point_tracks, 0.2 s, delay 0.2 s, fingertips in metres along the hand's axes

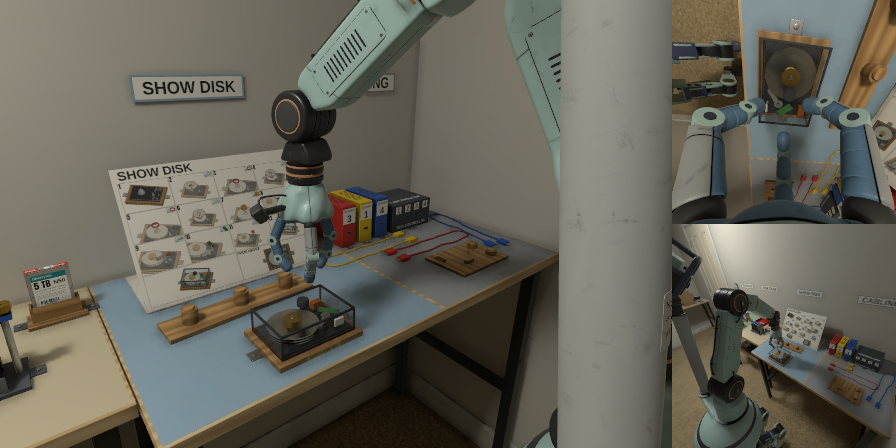R -52 72 722, -2 94 35, -25 -34 91, 48, tips 0 -33 146, 28 16 147, -27 16 147. Base. Camera 464, 0 -94 -35
0: (304.0, 197.6, 0.679)
1: (308.5, 274.0, 0.691)
2: (301.1, 256.6, 0.752)
3 thumb: (0.000, -0.033, 0.146)
4 index: (0.028, 0.016, 0.147)
5 middle: (-0.027, 0.016, 0.147)
base: (0.000, 0.000, 0.000)

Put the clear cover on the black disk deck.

0: (310.8, 154.9, 0.645)
1: (317.0, 237.4, 0.651)
2: (307.2, 220.2, 0.723)
3 thumb: (0.000, -0.038, 0.146)
4 index: (0.033, 0.019, 0.147)
5 middle: (-0.033, 0.019, 0.146)
